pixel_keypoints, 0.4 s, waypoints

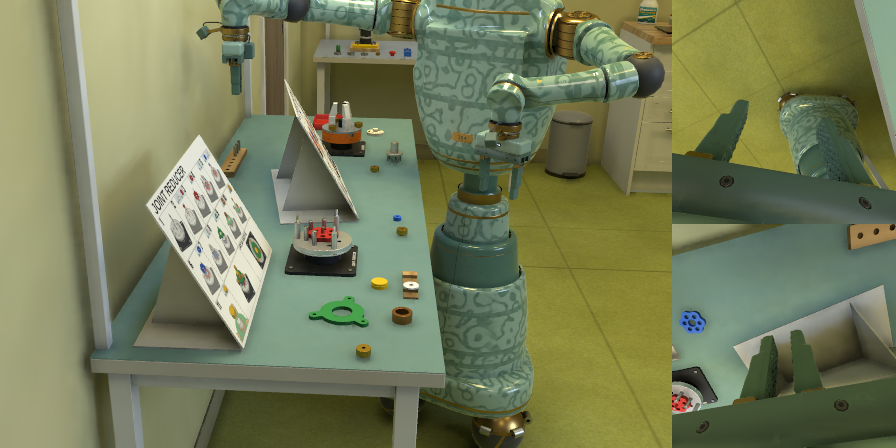R -247 -336 1964, -2 92 39, 6 -39 92, 15. L 356 -76 1731, -2 93 38, -73 -27 63, 66. Base. Camera 1538, 2 -93 -37

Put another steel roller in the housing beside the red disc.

R399224500 L666369500644440500677454500 B422454500
